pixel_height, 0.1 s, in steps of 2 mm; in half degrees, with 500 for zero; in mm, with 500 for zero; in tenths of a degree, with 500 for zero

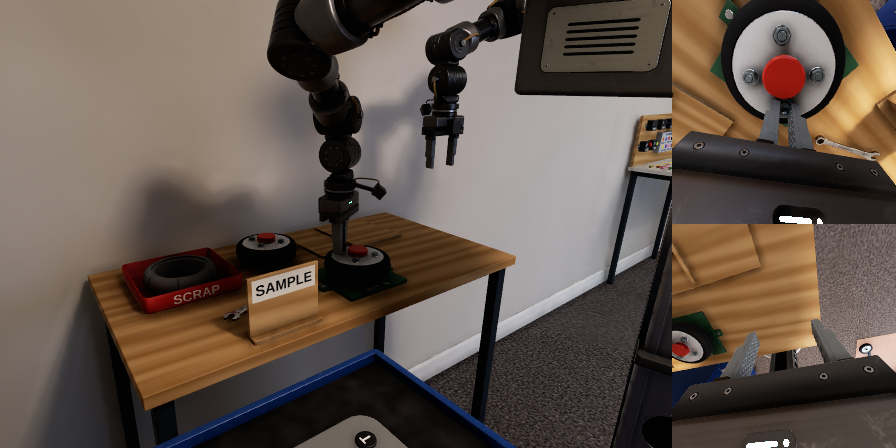R 280 188 1141, 0 100 0, 80 0 60, 70. L 12 341 898, 0 100 0, -40 0 -92, 13. Base. Camera 1255, 0 30 95, 100 -1 0

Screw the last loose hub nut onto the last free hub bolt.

R439161533 L339246457501539500497 B500500500
